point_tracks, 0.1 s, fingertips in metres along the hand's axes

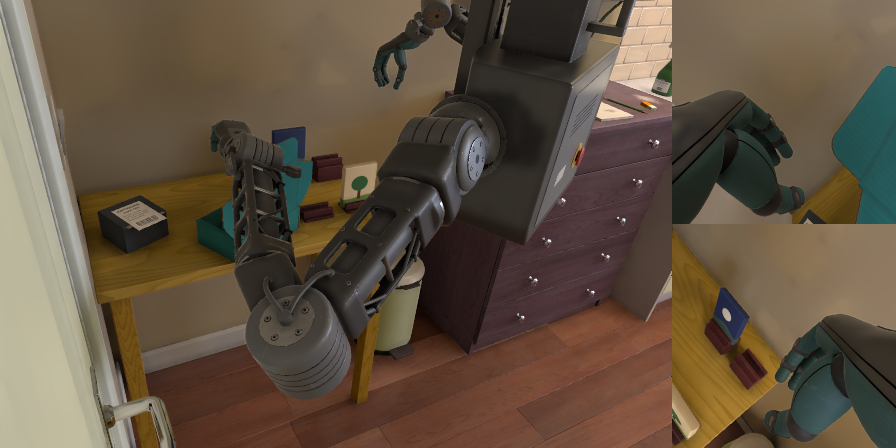R 141 -378 1387, -5 89 45, -78 -32 54, 31, tips 15 24 124, 21 70 125, 4 70 125, -13 70 122. L -213 -128 1028, -41 36 83, 15 93 -33, 32, tips 15 -23 125, 21 -70 125, 4 -70 125, -12 -71 122. Base. Camera 752, 7 -84 -53
0: (391.8, 34.9, 1.333)
1: (395.5, 83.7, 1.374)
2: (379.7, 80.5, 1.401)
3 thumb: (0.015, 0.024, 0.124)
4 index: (0.021, 0.070, 0.125)
5 middle: (0.004, 0.070, 0.125)
6 ring: (-0.013, 0.070, 0.122)
10: (243.9, 127.3, 0.928)
11: (228.8, 170.3, 1.019)
12: (226.6, 147.1, 1.036)
13 thumb: (0.015, -0.023, 0.125)
14 index: (0.021, -0.070, 0.125)
15 middle: (0.004, -0.070, 0.125)
16 ring: (-0.012, -0.071, 0.122)
base: (0.000, 0.000, 0.000)

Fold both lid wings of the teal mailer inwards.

0: (389.8, 37.0, 1.329)
1: (393.2, 85.9, 1.371)
2: (377.1, 82.4, 1.397)
10: (243.2, 127.8, 0.932)
11: (229.2, 171.9, 1.022)
12: (226.5, 149.0, 1.040)
13 thumb: (0.015, -0.024, 0.125)
14 index: (0.021, -0.069, 0.125)
16 ring: (-0.012, -0.072, 0.122)
